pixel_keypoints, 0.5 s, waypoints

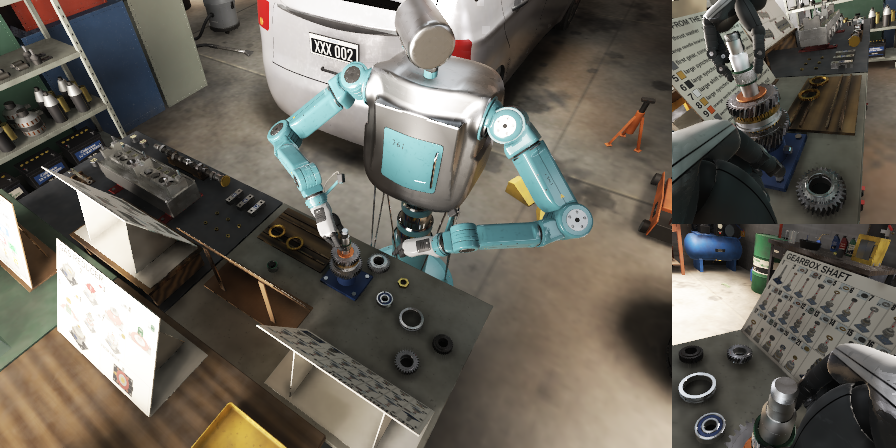R 25 55 1183, 53 60 60, -8 74 -67, 17, tips 15 25 124, 15 68 125, 7 45 63. L 228 85 1230, -1 26 96, 99 -10 4, 59, tips 15 5 125, 15 -94 127, 6 -44 74. Base. Camera 1105, -4 -67 -74

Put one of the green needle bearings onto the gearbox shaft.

R485498515508529510507538518t500506499i501494499m500500500 L581527500586537500559541500t500500500i500496498m500500500 B500500500
